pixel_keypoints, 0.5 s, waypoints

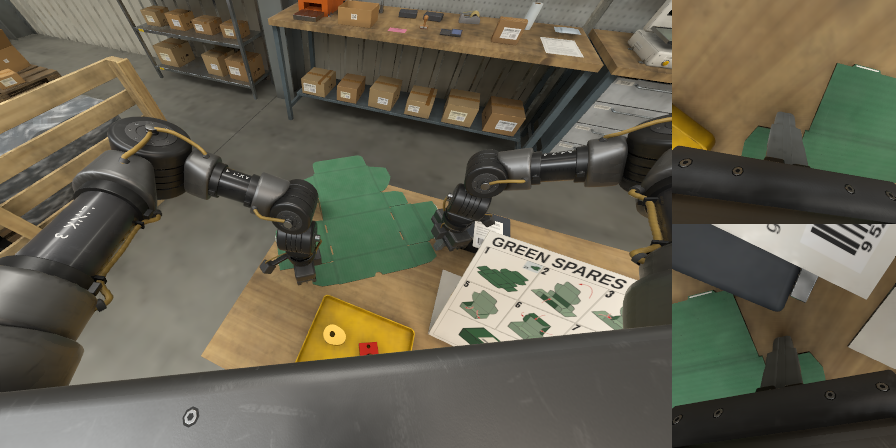R 313 67 718, 2 57 82, 23 80 -56, 0. L -85 144 665, -2 57 82, -23 -80 55, 0. Base. Head -5 55. Camera 639, 0 -57 -82

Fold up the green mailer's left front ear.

R611499501595528501598536501 L470543504473566507475580500 B500500500 E500500
